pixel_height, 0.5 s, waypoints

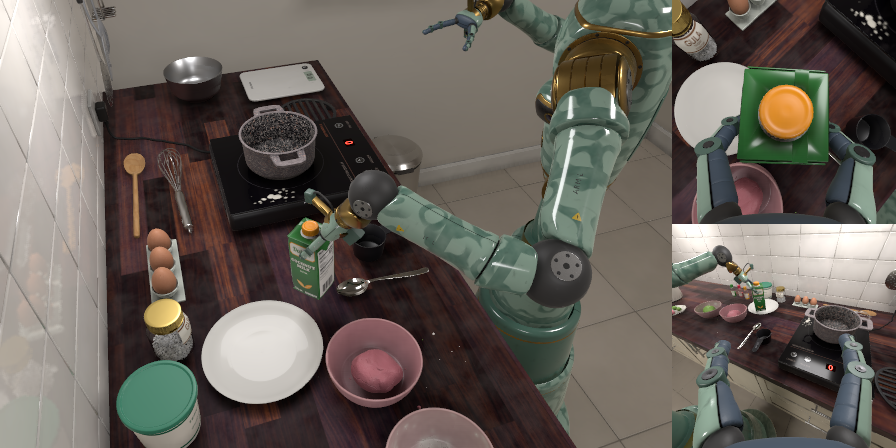R 221 460 1041, -69 24 -68, -70 -3 71, 83, tips 0 -50 96, 0 49 97. L -34 602 605, -49 82 29, 52 0 86, 48, tips 0 29 96, 0 -29 97. Camera 773, 0 68 73, 100 0 0

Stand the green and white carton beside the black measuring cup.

R445038313500500500500 L323187159500548499486t500478495i500532490
